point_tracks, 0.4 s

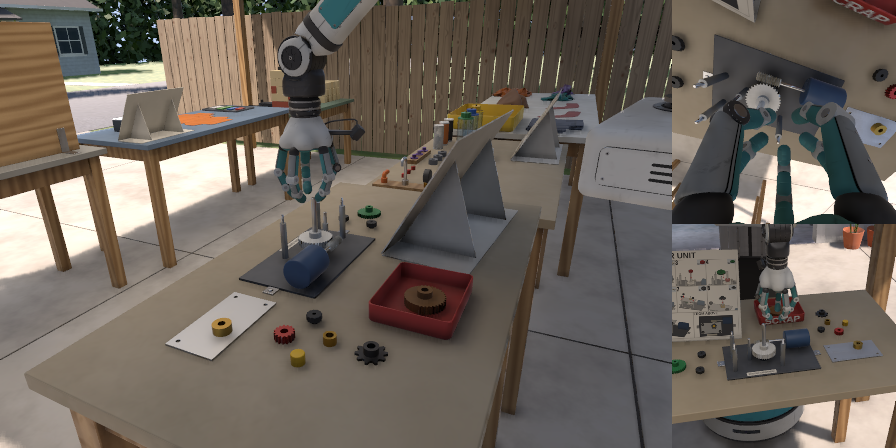R -53 -64 909, 3 93 38, -89 19 -41, 41, tips 0 -29 146, 27 -9 146, 17 23 146, -17 23 146, -27 -9 146. Camera 438, -3 -93 -37
0: (305.1, 129.9, 0.864)
1: (322.0, 188.0, 0.922)
2: (293.9, 193.1, 0.897)
3: (0.000, -0.029, 0.146)
4: (0.027, -0.009, 0.146)
5: (0.017, 0.023, 0.146)
6: (-0.017, 0.023, 0.146)
7: (-0.027, -0.009, 0.146)

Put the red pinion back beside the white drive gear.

0: (296.0, 160.6, 0.789)
1: (315.1, 221.9, 0.847)
2: (284.2, 228.4, 0.821)
